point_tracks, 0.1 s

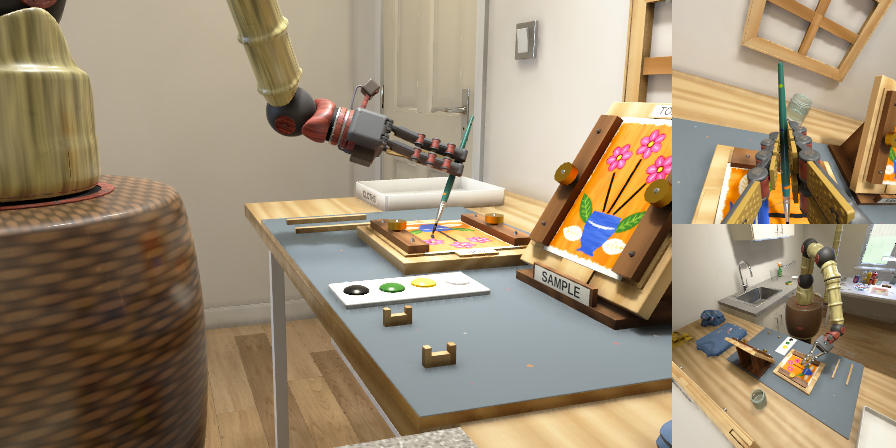R 191 -101 1055, 95 30 3, 10 -21 -97, 8. Base. Camera 270, -1 -98 -21
0: (381.6, 139.5, 1.052)
1: (448.6, 164.2, 1.069)
2: (453.4, 158.9, 1.041)
base: (0.000, 0.000, 0.000)

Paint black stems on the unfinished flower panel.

0: (382.3, 139.7, 1.062)
1: (449.2, 163.1, 1.076)
2: (452.6, 159.5, 1.057)
